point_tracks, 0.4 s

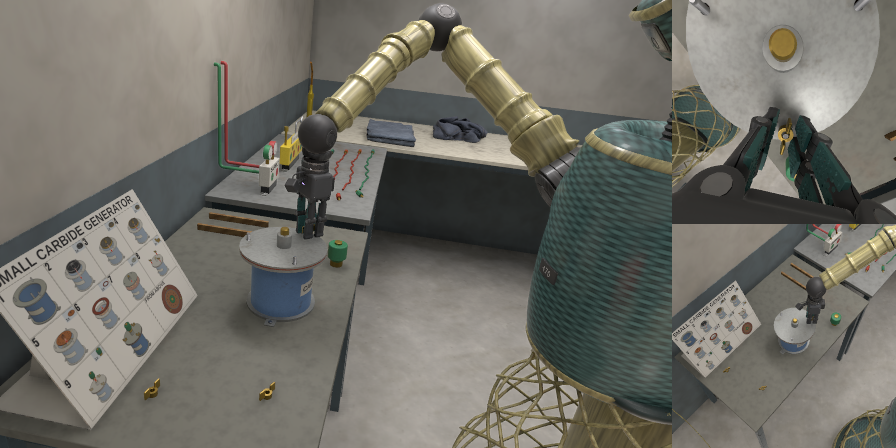R -63 9 1141, -10 90 42, -54 -40 74, 24. Camera 660, 10 -91 -41
0: (312.8, 180.0, 1.091)
1: (313.5, 230.4, 1.124)
2: (304.5, 223.0, 1.157)

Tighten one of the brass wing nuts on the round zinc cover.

0: (307.4, 173.5, 1.070)
1: (315.5, 223.0, 1.114)
2: (305.8, 215.8, 1.146)
